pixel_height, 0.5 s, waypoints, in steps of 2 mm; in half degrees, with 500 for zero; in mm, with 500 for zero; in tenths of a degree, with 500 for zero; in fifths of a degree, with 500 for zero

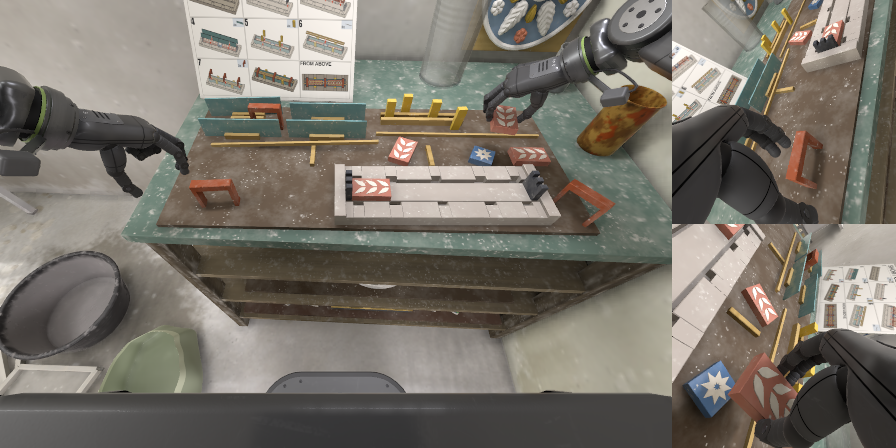R 329 335 478, 8 97 24, -96 1 28, 40, tips 13 13 104, 20 65 105, 6 65 105, -8 35 48, -18 35 43. L -260 304 285, 0 100 -1, -70 -1 -71, 56, tips 13 -5 105, 20 -73 105, 5 -73 105, -8 -34 56, -18 -33 50. Base. Head 0 56. Camera 1183, 0 83 56, 100 0 0

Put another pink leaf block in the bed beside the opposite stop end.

R511137422500569501485t500512499i499494499m500494499r500500500l500499501 L159175440501500500501t500500500i500500500m500500500r500500500l501500499 B500500500
